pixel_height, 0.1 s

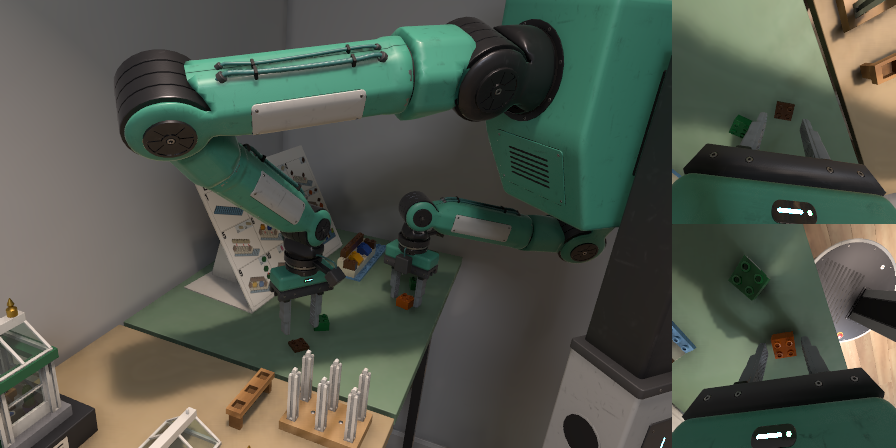R 203 585 1014, 0 100 0, 79 -1 -61, 50. L -28 554 833, 1 100 0, -86 1 -50, 50. Base. Camera 608, 3 38 92, 100 -7 0

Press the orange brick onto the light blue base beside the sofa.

R405297019501500501500 L299322054 B500500500
